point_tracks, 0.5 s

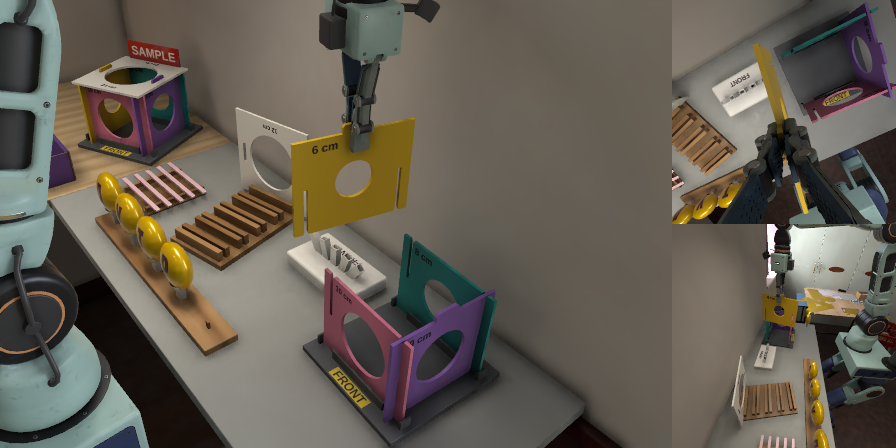R 28 -120 822, -2 81 58, 44 53 -73, 4. Base. Camera 718, 2 -82 -58
0: (360.1, 46.8, 0.753)
1: (351.8, 130.2, 0.831)
2: (360.1, 137.8, 0.814)
base: (0.000, 0.000, 0.000)

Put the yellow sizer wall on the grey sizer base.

0: (386.7, 69.7, 0.731)
1: (375.9, 154.3, 0.807)
2: (385.4, 160.5, 0.794)
